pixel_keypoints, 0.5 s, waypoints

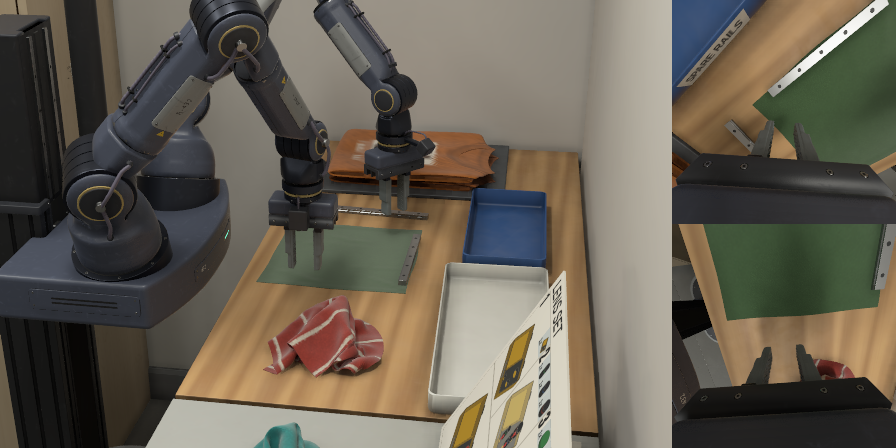R -54 64 1852, 1 91 41, 98 7 -18, 34. L 113 -35 2084, 2 91 40, -82 25 -51, 28. Base. Camera 893, -1 -91 -41

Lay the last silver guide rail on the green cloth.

R467459500454552500484556500 L546361537541452532550437541 B500500500
